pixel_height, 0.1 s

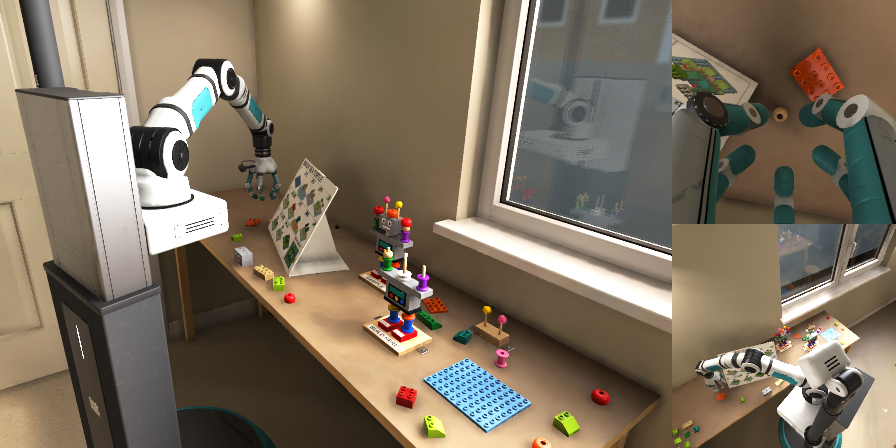R -266 499 1640, 1 100 -4, 11 3 99, 52, tips 0 -34 146, 32 -10 146, 20 28 146, -20 27 146, -32 -11 146. Base. Camera 619, 0 35 94, 100 -1 0

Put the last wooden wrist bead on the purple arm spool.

R264200091501499500499t500500500i500500500m500500500r500500500l500500500 B500500500
